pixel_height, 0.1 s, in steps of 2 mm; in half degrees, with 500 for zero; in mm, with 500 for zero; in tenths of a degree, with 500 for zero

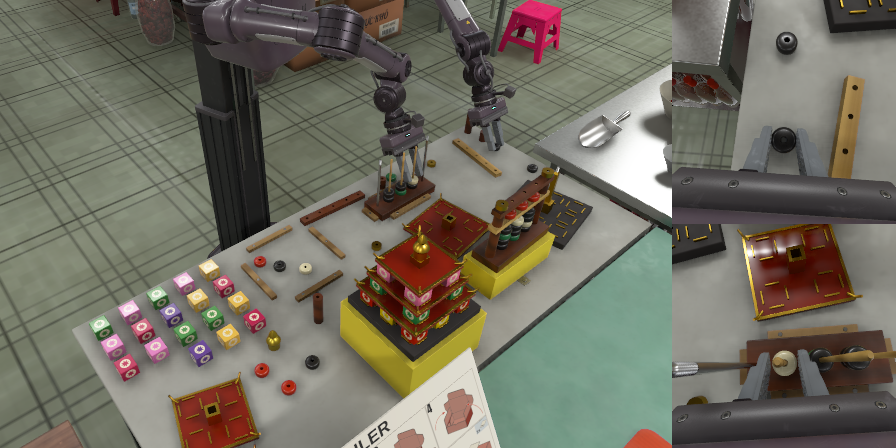R 199 930 1209, 31 87 -39, -77 0 -64, 31. L 459 969 1401, 31 87 -39, -77 -1 -63, 27. Base. Camera 1812, 0 67 74, 100 0 0

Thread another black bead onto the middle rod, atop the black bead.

R409159459500500500500 L494137437500500500474 B500500500
